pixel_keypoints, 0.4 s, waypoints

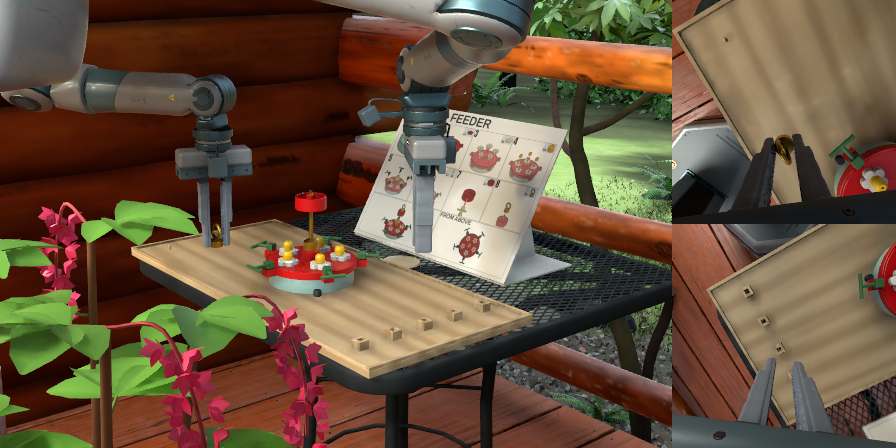R 130 26 1442, 0 96 27, -3 -27 96, 22. L -217 27 1730, 0 96 26, 95 -8 31, 23. Camera 1292, 0 -96 -27

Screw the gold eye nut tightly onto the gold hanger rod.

R586408500 L439336460448436464432440459
